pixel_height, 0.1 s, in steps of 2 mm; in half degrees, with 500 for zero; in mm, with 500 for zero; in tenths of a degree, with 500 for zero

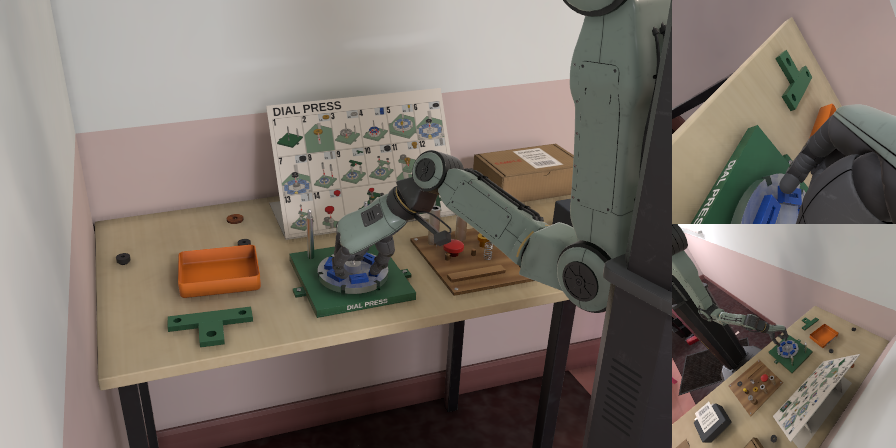R 35 742 1203, -7 92 39, -98 1 -21, 24, tips 19 27 149, 19 88 149, 8 52 90, -13 48 79. Base. Camera 1588, -1 47 88, 100 1 0

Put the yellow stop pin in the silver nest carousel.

R365258433498509500499t500500500i500498501m500500500r500500500 B500500500
